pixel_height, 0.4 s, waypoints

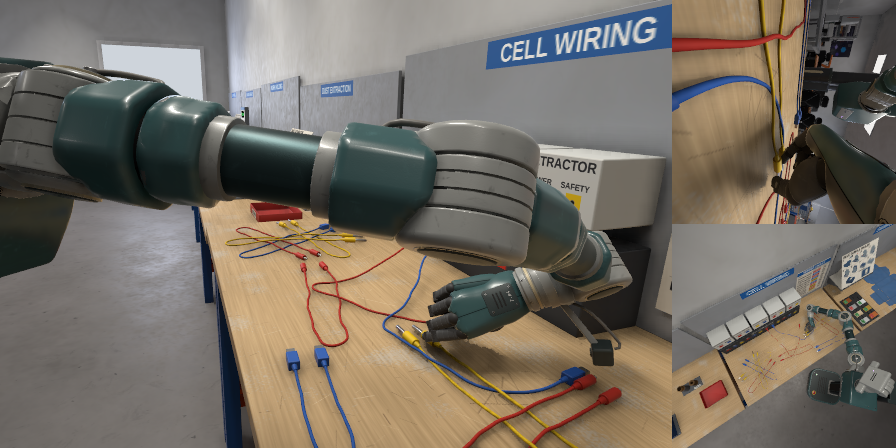R 158 320 590, -42 61 67, -85 0 -53, 10, tips 15 30 124, 15 66 126, 6 44 71, -10 41 63, -22 40 57. Base. Camera 339, 0 25 97, 100 -1 0

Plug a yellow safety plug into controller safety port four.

R439333015500500500501t500499500i501499500m500500504r500499503l501499503 B500500500
